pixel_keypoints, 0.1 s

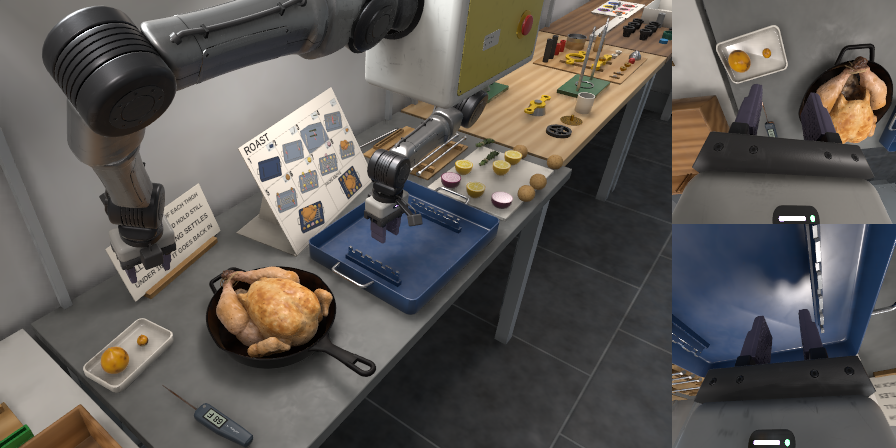R 117 18 1292, 1 80 59, -73 41 -55, 36. L -342 75 985, -18 61 77, 82 -34 47, 50. Base. Camera 875, 0 -80 -60

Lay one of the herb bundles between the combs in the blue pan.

R563427528569484525552496529 L305499500330549500292571500 B500500500
